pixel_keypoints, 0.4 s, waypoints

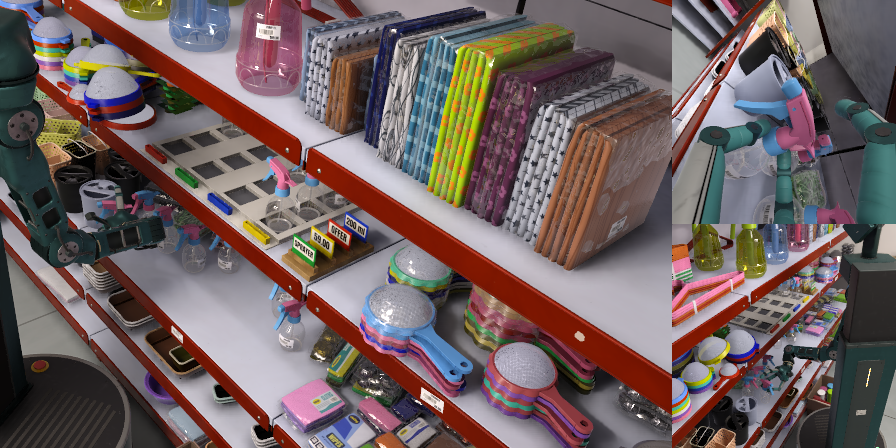R -603 -26 2071, -34 -35 88, 84 -54 11, 68, tips 0 -27 152, 63 37 152, -23 13 154. Base. Camera 1315, 12 -82 -56

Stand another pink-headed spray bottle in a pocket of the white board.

R278486458266470462291451459t500505499i501500500m503499499 B500500500
